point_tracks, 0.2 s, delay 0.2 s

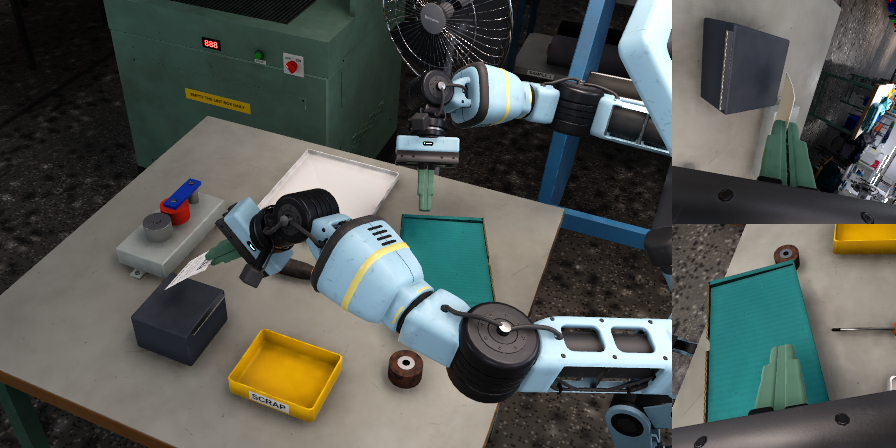R 160 -35 1296, -5 99 -11, -100 -4 5, 0. L -188 50 1128, -71 29 64, -58 -76 -29, 0. Base. Camera 948, 1 -77 -64
0: (426.3, 138.2, 1.309)
1: (429.5, 203.7, 1.295)
2: (418.3, 203.2, 1.296)
10: (264.4, 232.7, 1.051)
11: (210.9, 249.8, 1.125)
12: (218.9, 259.3, 1.131)
base: (0.000, 0.000, 0.000)

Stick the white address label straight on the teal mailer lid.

0: (426.1, 139.2, 1.307)
1: (429.3, 204.8, 1.294)
2: (417.9, 204.2, 1.295)
10: (331.1, 216.7, 1.076)
11: (273.0, 237.6, 1.145)
12: (280.9, 246.6, 1.151)
